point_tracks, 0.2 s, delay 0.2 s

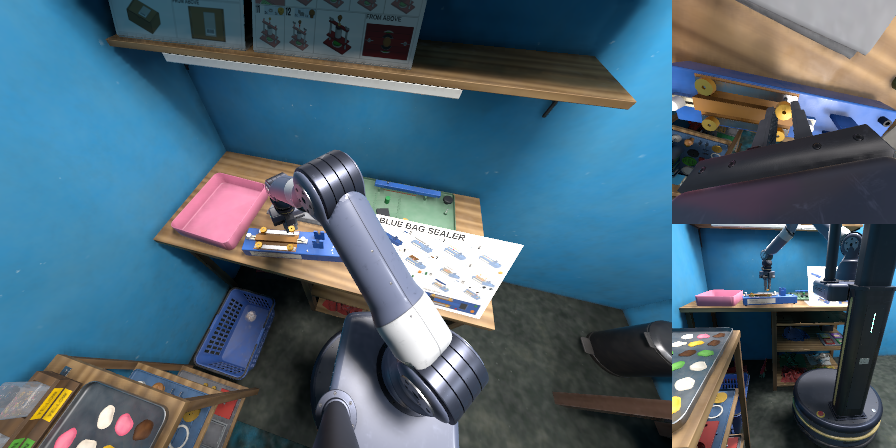R -169 14 852, -1 56 83, 91 -33 23, 22. Base. Head 14 56. Camera 1605, 0 -56 -83
0: (284.9, 207.2, 0.753)
1: (285.1, 228.5, 0.847)
2: (295.8, 224.8, 0.857)
base: (0.000, 0.000, 0.000)
head: (0.245, 0.977)

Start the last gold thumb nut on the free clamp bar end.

0: (285.7, 207.8, 0.759)
1: (288.6, 227.9, 0.856)
2: (293.7, 226.1, 0.861)
